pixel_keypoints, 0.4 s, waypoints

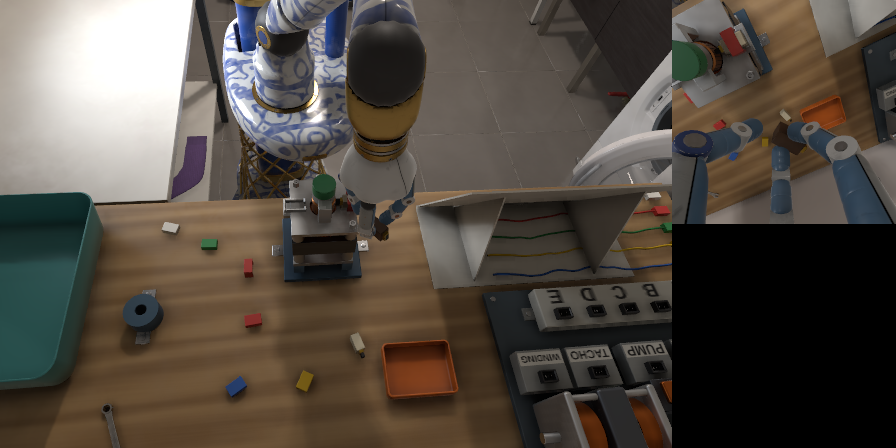R 54 -6 613, 3 56 83, 65 62 -44, 23, tips 0 -31 147, 15 4 149, -13 3 149. Camera 789, 6 -52 -85

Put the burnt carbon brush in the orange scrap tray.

R598479512583552498589578499t500499500i488497495m512498495
